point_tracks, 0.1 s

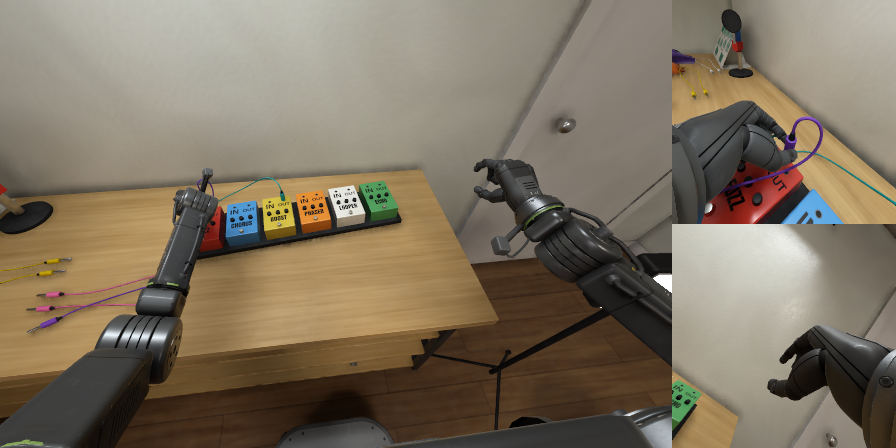R 279 -88 516, -16 -19 97, -13 -97 -21, 15, tips 13 20 104, 13 59 105, 5 36 62, -8 34 55, -18 33 50. L -386 -78 765, 8 -10 99, 99 10 -8, 3, tips 13 -28 104, 13 -50 105, 6 -38 53, -9 -36 47, -18 -35 43. Base. Head -6 49. Camera 657, 0 -65 -76
0: (532.3, 180.0, 0.400)
1: (478.1, 187.2, 0.520)
2: (477.8, 169.0, 0.513)
3: (0.013, 0.020, 0.104)
4: (0.013, 0.059, 0.105)
5: (0.005, 0.036, 0.062)
6: (-0.008, 0.034, 0.055)
7: (-0.018, 0.033, 0.050)
10: (172.7, 195.8, 0.646)
11: (205.3, 196.5, 0.764)
12: (197.7, 195.7, 0.766)
13: (0.013, -0.028, 0.104)
14: (0.013, -0.050, 0.105)
15: (0.006, -0.038, 0.053)
16: (-0.009, -0.036, 0.047)
17: (-0.018, -0.035, 0.043)
base: (0.000, 0.000, 0.000)
head: (-0.112, 0.855)

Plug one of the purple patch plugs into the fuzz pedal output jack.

0: (532.3, 179.9, 0.400)
1: (478.0, 187.1, 0.520)
2: (477.8, 169.0, 0.513)
6: (-0.008, 0.033, 0.056)
10: (177.9, 201.8, 0.656)
11: (208.7, 200.4, 0.774)
12: (202.2, 199.8, 0.775)
13: (0.014, -0.037, 0.101)
14: (0.014, -0.041, 0.102)
16: (-0.009, -0.035, 0.047)
head: (-0.114, 0.854)
